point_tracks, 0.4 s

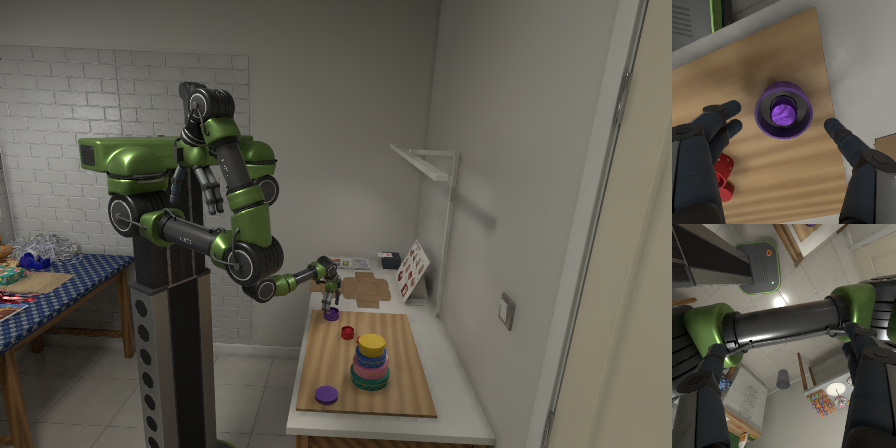R -338 -51 960, -5 96 27, 85 18 -49, 126, tips 0 -75 146, 12 74 147, -12 74 147. L -20 385 1878, -3 96 26, 44 -22 87, 92, tips 0 54 145, 12 -54 147, -12 -55 147. Base. Camera 1742, 4 -96 -27
0: (190.8, 150.8, 0.928)
1: (173.2, 197.2, 0.996)
2: (214.9, 206.5, 0.924)
3: (0.000, -0.075, 0.146)
4: (0.012, 0.074, 0.147)
5: (-0.012, 0.074, 0.147)
10: (331.7, 281.7, 1.846)
11: (336.0, 300.8, 1.926)
12: (325.3, 310.4, 1.829)
13: (0.000, 0.054, 0.145)
14: (0.012, -0.054, 0.147)
15: (-0.012, -0.055, 0.147)
base: (0.000, 0.000, 0.000)

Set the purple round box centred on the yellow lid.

0: (190.9, 150.8, 0.928)
1: (173.3, 197.1, 0.996)
2: (214.9, 206.5, 0.924)
10: (331.6, 285.2, 1.852)
11: (335.3, 304.7, 1.926)
12: (325.9, 313.3, 1.840)
13: (0.000, 0.046, 0.145)
14: (0.012, -0.048, 0.147)
15: (-0.012, -0.048, 0.147)
